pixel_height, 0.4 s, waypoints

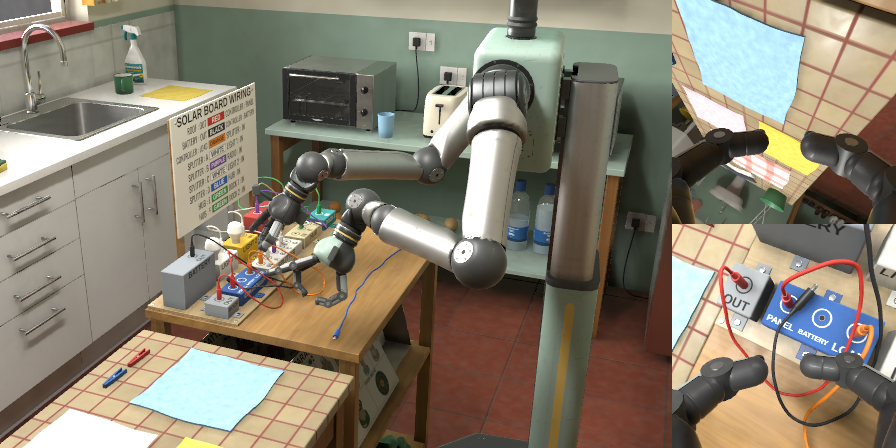R -181 801 1827, -54 82 -17, -13 12 99, 20, tips 0 -20 129, 23 100 131, 0 18 130, -23 101 131. L -53 813 1574, -49 82 -30, 86 41 -31, 20, tips 0 20 129, 23 -102 129, 0 -18 131, -23 -101 130. Base. Camera 947, 0 37 93, 100 -1 0

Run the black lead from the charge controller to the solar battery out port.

R266265107512537491501t500500501i500503497m500499500r500503498 L310301139502504499501t500500499i500500501m500499500r500498498 B500500500
